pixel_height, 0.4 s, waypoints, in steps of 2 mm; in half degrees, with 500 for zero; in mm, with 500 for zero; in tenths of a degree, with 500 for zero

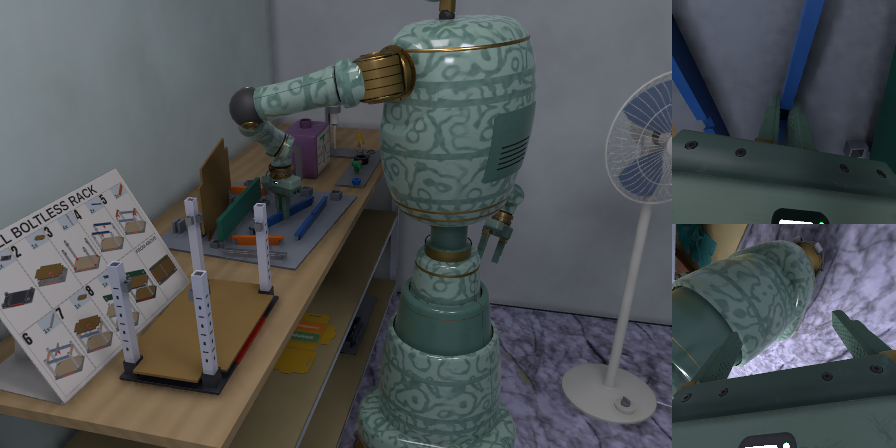R 479 967 1805, -35 87 -35, 61 49 62, 110. L -167 743 1671, 0 100 0, -80 0 60, 11. Base. Camera 1566, -1 42 91, 100 2 0

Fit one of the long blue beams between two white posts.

R487256300 L282210417500500500489
